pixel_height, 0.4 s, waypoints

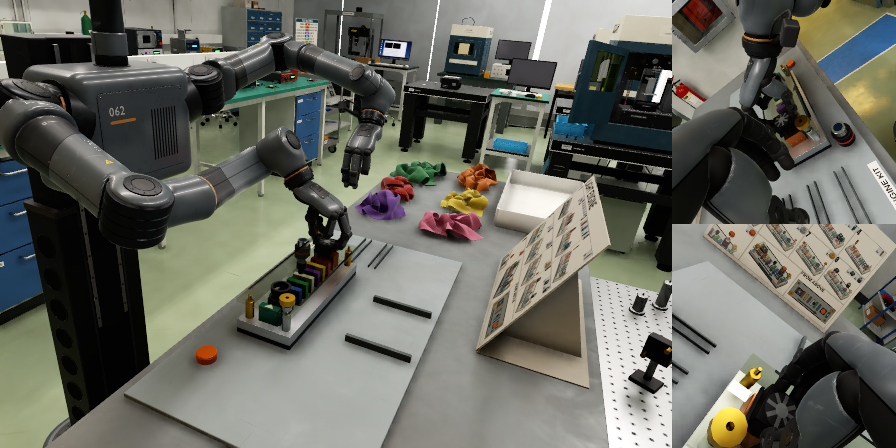R 12 441 913, 2 100 2, 92 -1 -40, 34, tips 18 23 123, 26 74 124, 6 73 124, -14 43 56. L 69 355 1093, 0 100 0, 29 0 96, 38, tips 17 -19 123, 26 -74 124, 6 -74 125, -13 -40 67. Base. Camera 545, 3 40 92, 100 -7 0

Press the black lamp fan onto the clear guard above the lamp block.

R325242098500500501485t502530490i499483496m500485495r500500500 L353178189500500500500t500500500i501500500m500500500r500500500 B500500500
